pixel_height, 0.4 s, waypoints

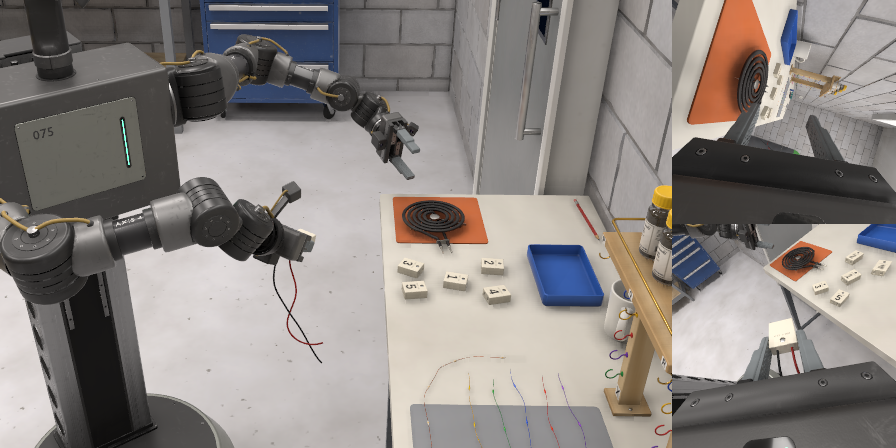R -68 778 1206, 36 57 74, 86 10 -50, 35. L 172 845 1645, 43 21 -88, 9 -98 -19, 66. Camera 952, 0 52 85, 100 0 0

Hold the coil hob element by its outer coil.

R296240174500500501482 L411164099500500500500
